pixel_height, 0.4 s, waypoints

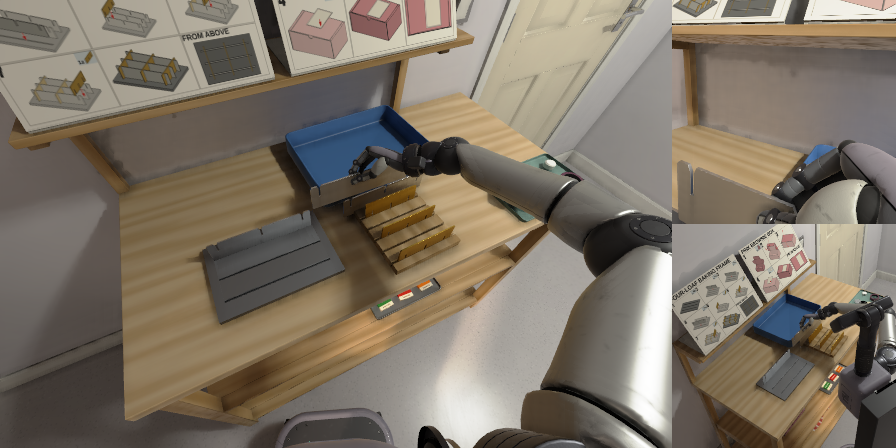R 39 441 457, -71 65 -26, -49 -19 85, 0, tips 14 35 104, 17 46 105, 4 43 105, -10 41 102. Base. Head -4 53. Camera 587, 0 80 60, 100 0 0

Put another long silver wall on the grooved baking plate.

R300188149499500501500t502527486i500483492m500492496r500498499 B500500500
